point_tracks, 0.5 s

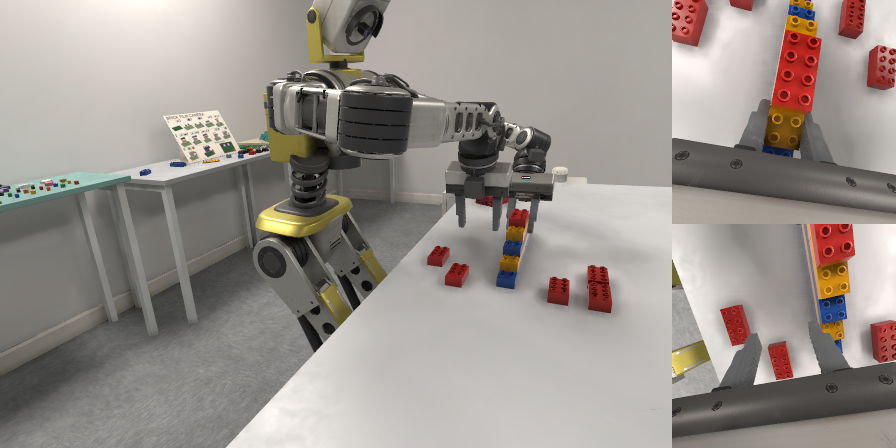R 284 -4 813, 19 84 51, 87 10 -48, 54. L 406 5 902, -25 93 -25, -86 -10 49, 31. Base. Camera 373, -7 -95 -31
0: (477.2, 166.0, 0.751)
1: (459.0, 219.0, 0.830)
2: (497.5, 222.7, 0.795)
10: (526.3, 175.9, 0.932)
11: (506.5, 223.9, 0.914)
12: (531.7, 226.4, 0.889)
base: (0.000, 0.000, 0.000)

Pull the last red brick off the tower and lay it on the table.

0: (513.1, 149.5, 0.783)
1: (492.5, 202.1, 0.862)
2: (530.9, 204.9, 0.826)
10: (526.3, 176.2, 0.932)
11: (514.1, 224.9, 0.906)
12: (523.9, 225.9, 0.897)
